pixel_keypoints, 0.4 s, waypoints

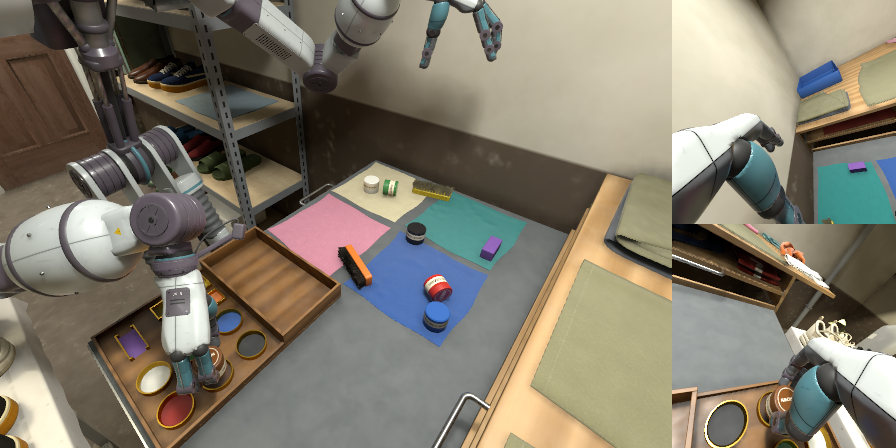R -218 233 563, 1 77 64, 14 63 -76, 41, tips 22 26 153, 30 86 155, 6 88 154. L 276 -381 740, 19 78 59, -94 -4 34, 119, tips 21 14 152, 30 -130 154, 6 -130 154. Base. Camera 606, -2 -77 -64

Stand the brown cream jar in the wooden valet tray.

R356645510378686498374723519t501517497i500490497m500494498 L621156499588256499653243499 B500500500
